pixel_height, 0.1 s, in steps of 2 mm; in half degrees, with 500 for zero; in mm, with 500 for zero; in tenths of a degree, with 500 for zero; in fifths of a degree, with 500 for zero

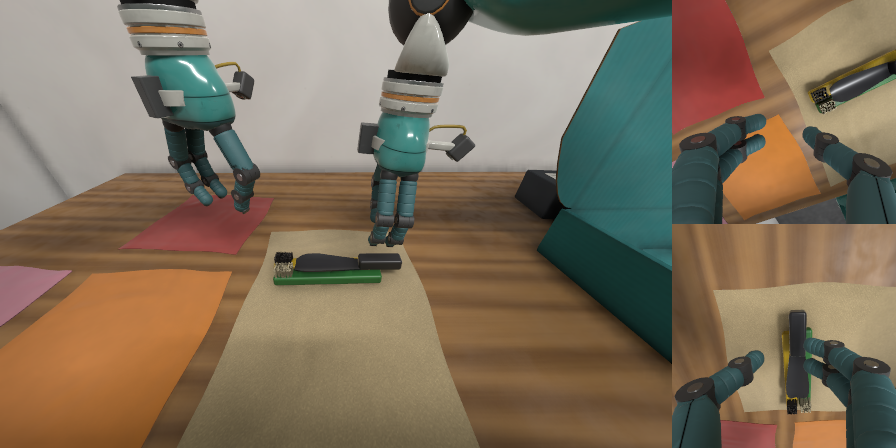R 63 177 271, -8 100 3, 1 3 -100, 39, tips 0 -29 145, 12 28 147, -12 27 147. L -144 128 264, 0 100 8, 88 4 -48, 36, tips 0 27 145, 12 -26 146, -12 -26 147. Base. Head 0 33. Camera 1059, 0 55 84, 100 0 0

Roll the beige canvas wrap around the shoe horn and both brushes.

R382202448505500493499t500500500i500499500m500500500 L224195465500500500499t500500500i500500500m500500500 B500500500 E500500
